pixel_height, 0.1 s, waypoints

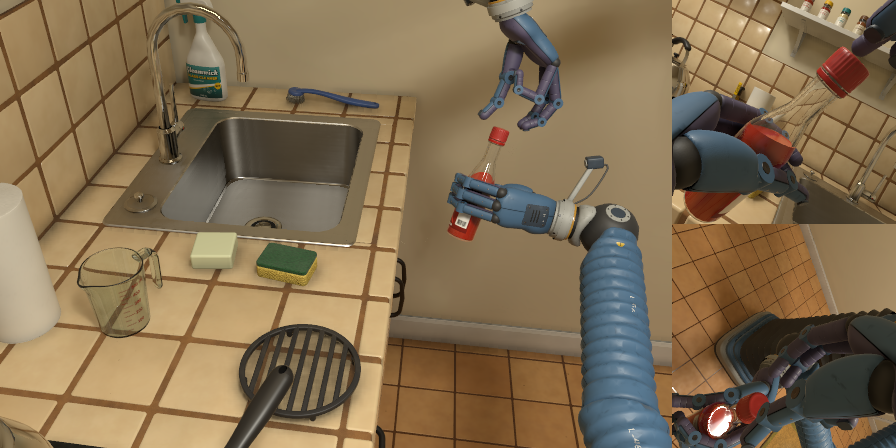R 261 451 930, -28 91 -30, 96 29 -3, 51, tips 15 9 144, 24 75 142, 6 76 142, -9 32 71. L 216 574 935, -63 11 77, 75 35 57, 8, tips 7 -33 146, 22 -59 138, 6 -52 140, -10 -64 137. Camera 747, 0 58 82, 100 0 0

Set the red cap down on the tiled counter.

R499126279500499500484t500509500i500492500m500493500r500500500 L466180174499500501492t503473495i498515496m499509496r500506499
